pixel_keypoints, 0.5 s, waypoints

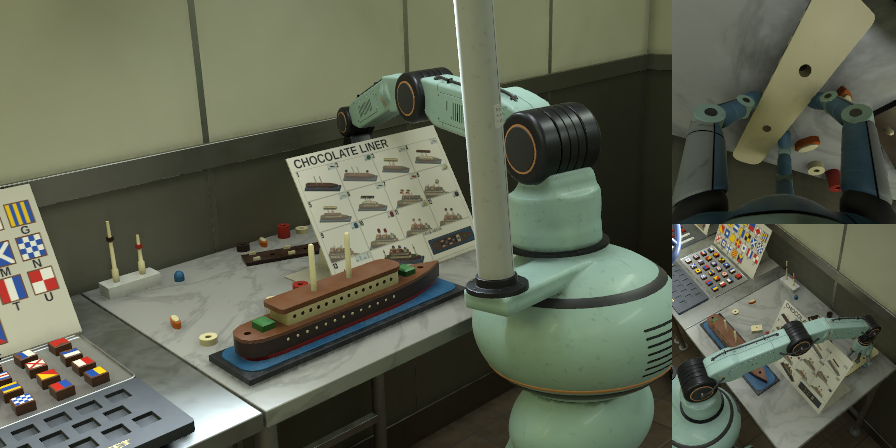R 63 -10 1984, 6 95 30, -79 23 -57, 58, tips 0 -38 149, 31 19 148, -31 19 148. Base. Camera 1430, -6 -95 -30

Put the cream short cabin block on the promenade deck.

R522403494534469491513477497t500512498i493488497m506489498 B500500500
